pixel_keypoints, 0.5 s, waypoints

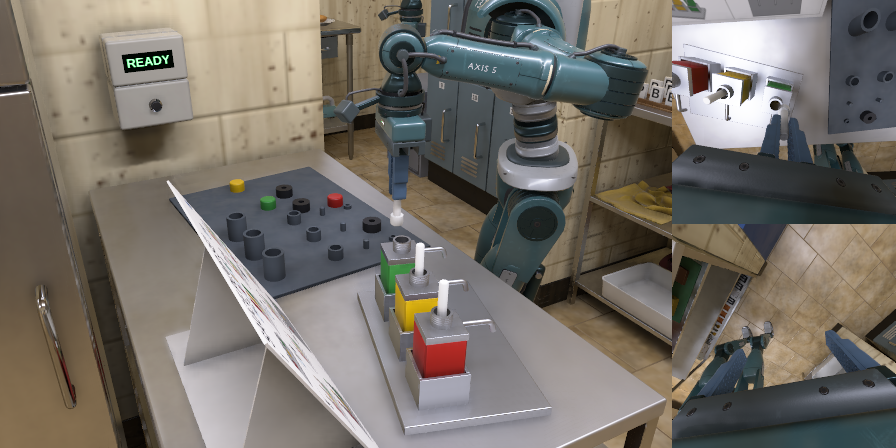R 217 -477 1803, 2 89 45, 25 -44 86, 110. L 94 -54 929, 2 89 45, -16 -44 88, 11. Base. Camera 1475, -2 -89 -45

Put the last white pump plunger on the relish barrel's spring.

R573196500 L568345491564454489568465493 B500500500
